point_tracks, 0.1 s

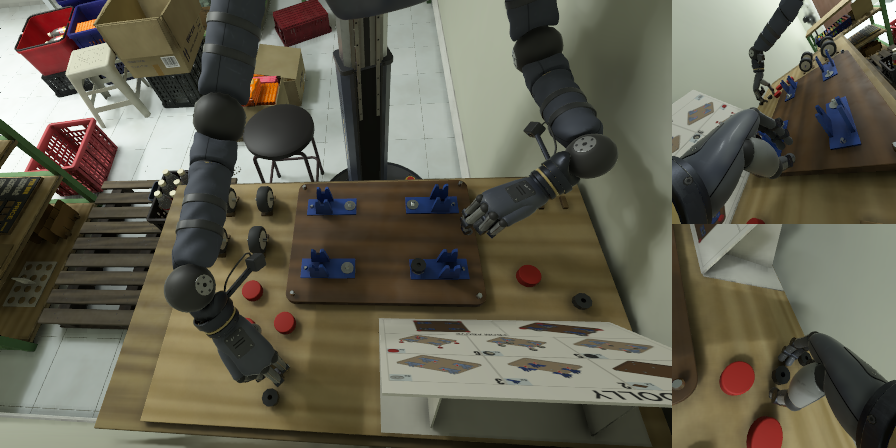R -125 251 647, 10 50 86, 64 63 -44, 44, tips 15 17 124, 24 76 125, 6 76 125, -10 41 66, -21 39 60. L 278 3 689, -22 58 78, 92 -13 36, 12, tips 15 -33 124, 23 -60 125, 6 -60 125, -10 -40 67, -21 -39 60. Camera 1548, -11 -50 -86
0: (248.8, 342.9, 0.544)
1: (259.7, 341.8, 0.661)
2: (278.6, 368.8, 0.633)
3: (0.015, 0.017, 0.124)
4: (0.024, 0.076, 0.125)
5: (0.006, 0.076, 0.125)
6: (-0.010, 0.041, 0.066)
7: (-0.021, 0.039, 0.060)
10: (509.5, 184.6, 0.595)
11: (478.6, 223.3, 0.695)
12: (466.4, 225.4, 0.683)
13: (0.015, -0.033, 0.124)
14: (0.023, -0.060, 0.125)
15: (0.006, -0.060, 0.125)
16: (-0.010, -0.040, 0.067)
17: (-0.021, -0.039, 0.060)

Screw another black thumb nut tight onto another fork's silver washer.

0: (248.8, 342.8, 0.543)
1: (260.1, 342.2, 0.660)
2: (278.4, 368.4, 0.633)
3: (0.015, 0.019, 0.124)
4: (0.024, 0.074, 0.125)
5: (0.006, 0.074, 0.125)
7: (-0.021, 0.038, 0.060)
10: (509.5, 184.6, 0.595)
11: (478.7, 223.2, 0.695)
12: (466.4, 225.4, 0.683)
13: (0.015, -0.034, 0.124)
14: (0.024, -0.060, 0.125)
15: (0.006, -0.061, 0.125)
